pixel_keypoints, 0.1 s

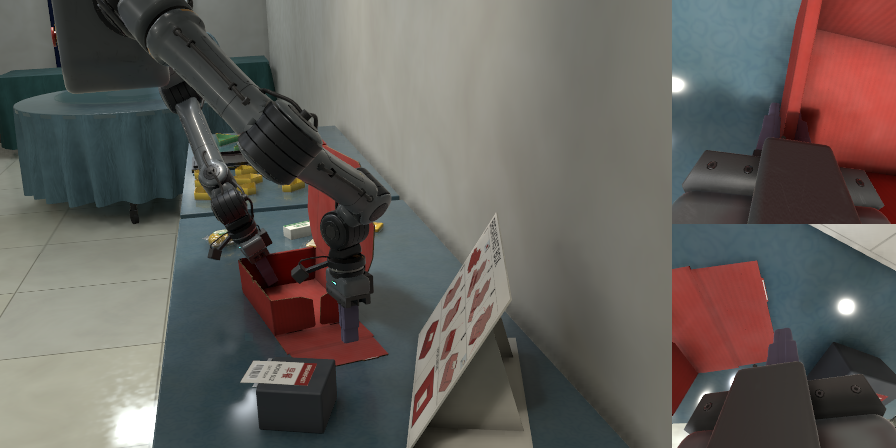R 26 206 1442, 5 96 27, 38 23 -89, 0. L -160 129 1862, 41 82 41, 36 27 -89, 13. Base. Camera 1479, -4 -95 -30

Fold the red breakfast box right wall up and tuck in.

R511586504512674503516679503 L410524501436586504433581500 B500500500
